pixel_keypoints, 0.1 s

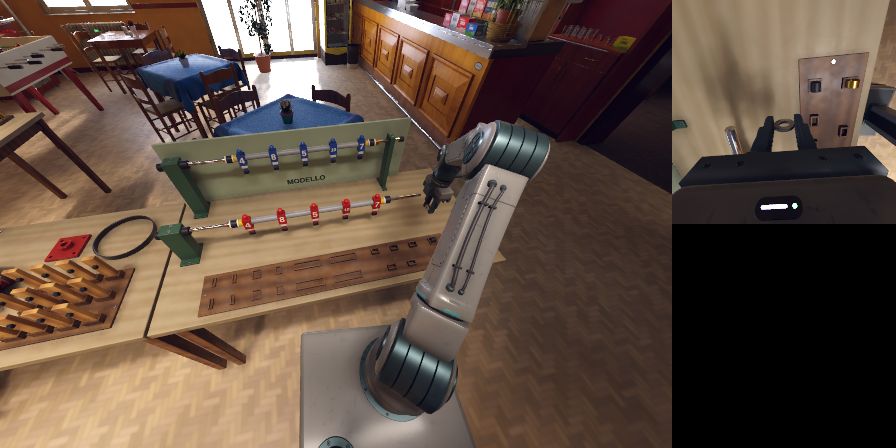R 363 -65 874, -1 65 76, 22 74 -64, 28. Base. Camera 764, 0 -65 -76

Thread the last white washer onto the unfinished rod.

R601424536589458522592463543 B500500500
